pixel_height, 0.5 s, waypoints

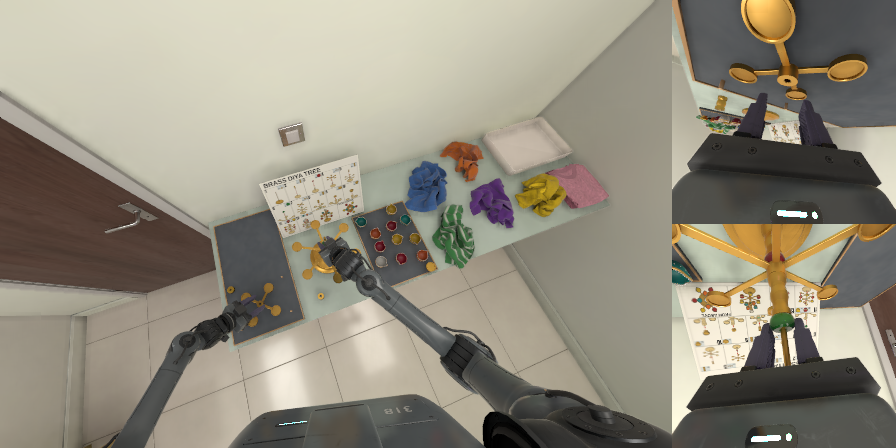R -42 819 241, -39 74 55, -81 0 -58, 30. L -321 965 29, 46 74 48, -73 0 69, 46. Base. Head -6 69. Camera 1032, 0 93 36, 100 0 0

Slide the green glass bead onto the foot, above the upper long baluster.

R324242213500500500470 L259303032500500500500 B500500500 E501500
